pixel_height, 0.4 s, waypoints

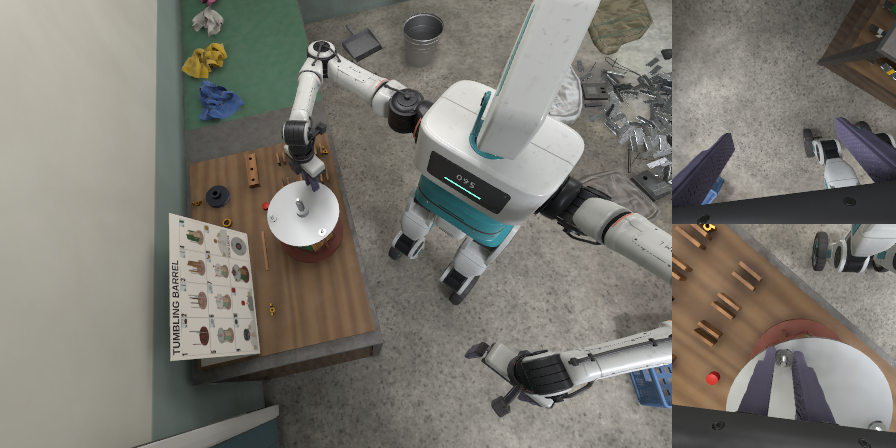R -169 966 563, 0 100 0, 67 0 -74, 21. L 290 923 2, 0 100 0, -76 0 65, 128. Base. Camera 1163, -9 91 40, 100 10 0

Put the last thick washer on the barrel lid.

R311184195501500499513 L495373240 B500500500
